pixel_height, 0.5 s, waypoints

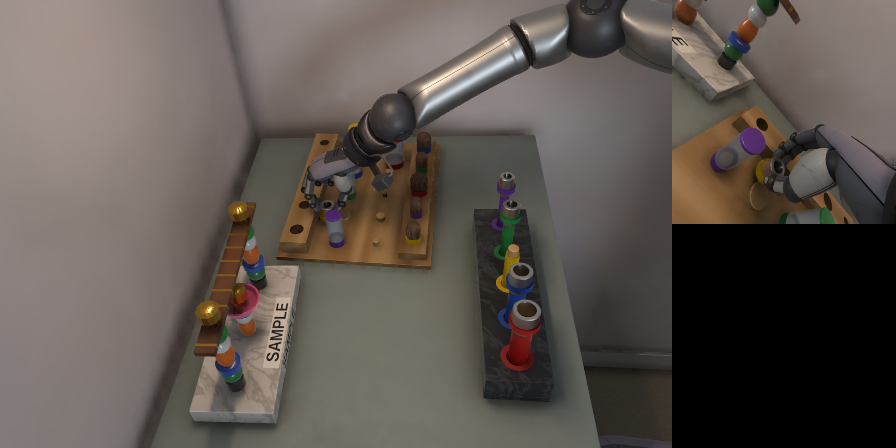R -79 641 730, -10 99 2, -98 -10 18, 19, tips 13 23 104, 20 55 105, 5 55 105, -9 34 53. Base. Camera 687, -7 68 73, 99 10 0

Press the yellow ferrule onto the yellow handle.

R339167136501501500486t501509498i499495499m500494498r500501496 B500500500
